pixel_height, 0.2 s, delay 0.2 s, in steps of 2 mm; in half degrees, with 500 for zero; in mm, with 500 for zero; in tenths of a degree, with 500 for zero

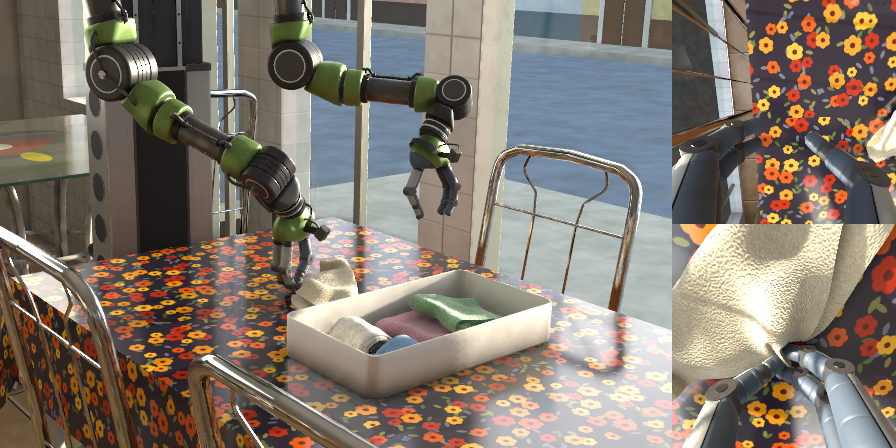R -72 594 1754, 0 100 0, -58 0 -81, 0, tips 0 -7 144, 12 6 146, -12 -3 145. L 206 499 1964, 8 99 -11, -85 0 -53, 46, tips 0 32 145, 12 -31 147, -12 -31 147. Base. Camera 1391, 0 26 97, 100 -2 0

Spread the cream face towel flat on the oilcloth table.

R291278404500500500500t500524486i500479489m500485490 L431208446500500500501i500500500m500499500 B500500500
